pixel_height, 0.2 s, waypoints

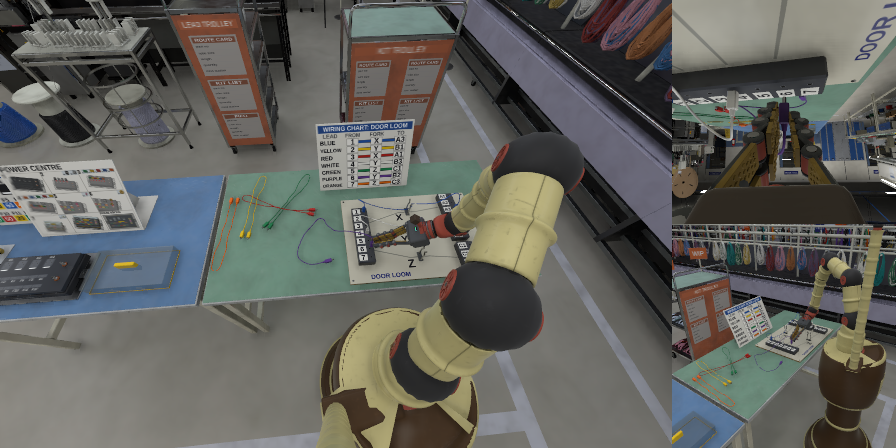R 158 804 433, -84 54 4, -5 0 -100, 12. Base. Head -13 57. Camera 902, 0 84 54, 100 0 0

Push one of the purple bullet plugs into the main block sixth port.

R377241096500500500488 B500499500 E499500
